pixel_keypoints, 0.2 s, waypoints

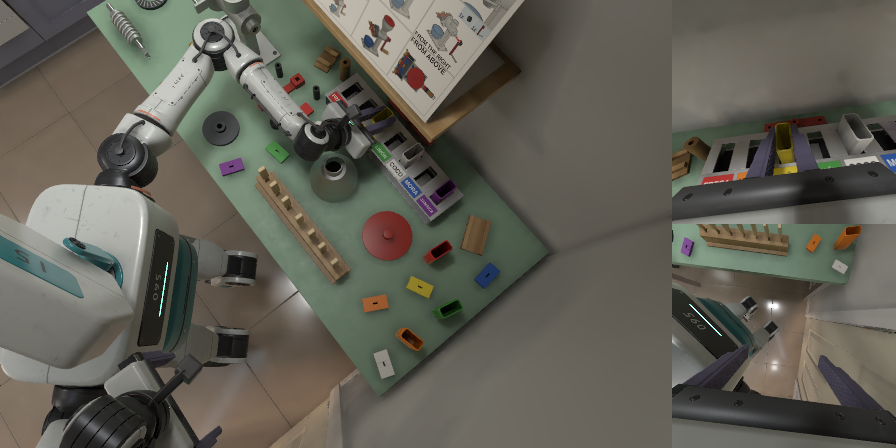R -232 272 691, 0 23 97, 59 78 -18, 128. L 121 -262 1070, 66 -37 65, 61 77 -19, 26. Camera 1063, 0 -23 -97

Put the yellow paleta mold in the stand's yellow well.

R323776500329696500378816500 L517356501556353500540327502
